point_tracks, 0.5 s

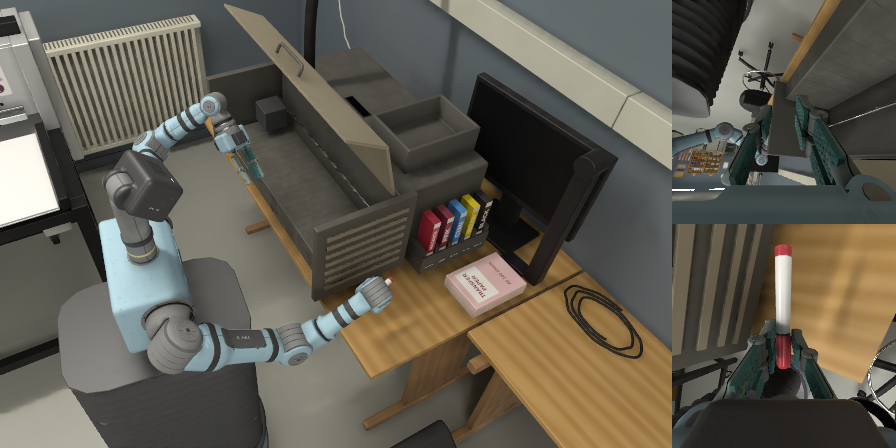R 91 213 1528, -3 21 98, 66 74 -14, 19. L -249 -142 1613, 43 86 27, 62 -50 60, 30. Camera 2112, 5 -68 -73
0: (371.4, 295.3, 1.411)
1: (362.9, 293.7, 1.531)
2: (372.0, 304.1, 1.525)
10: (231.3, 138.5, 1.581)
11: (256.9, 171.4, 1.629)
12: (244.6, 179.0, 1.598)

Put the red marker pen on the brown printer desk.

0: (374.0, 299.5, 1.457)
1: (370.4, 313.5, 1.564)
2: (375.3, 318.4, 1.556)
10: (223.5, 124.7, 1.594)
11: (246.7, 154.2, 1.672)
12: (233.9, 163.2, 1.652)
